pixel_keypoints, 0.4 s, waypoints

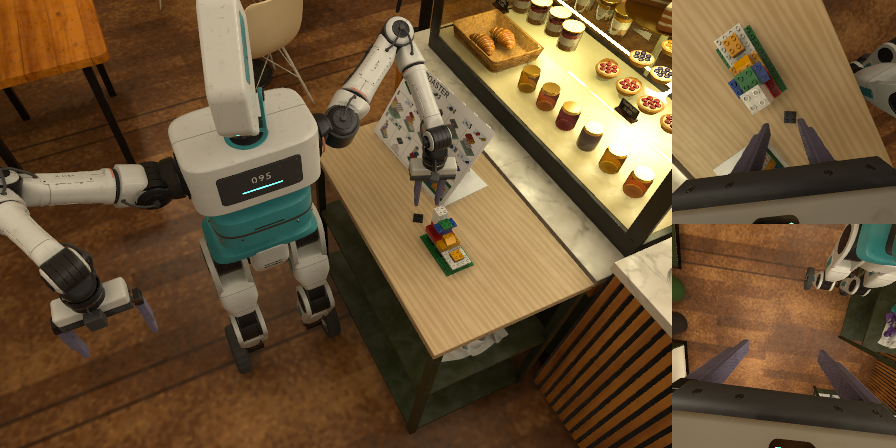R -444 233 1082, 2 60 80, 92 -33 23, 128. L 278 -72 1617, 2 61 80, -100 3 0, 52. Base. Camera 2146, -2 -60 -80

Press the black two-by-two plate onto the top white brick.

R262626500 L587436526571472527595476522 B500500500
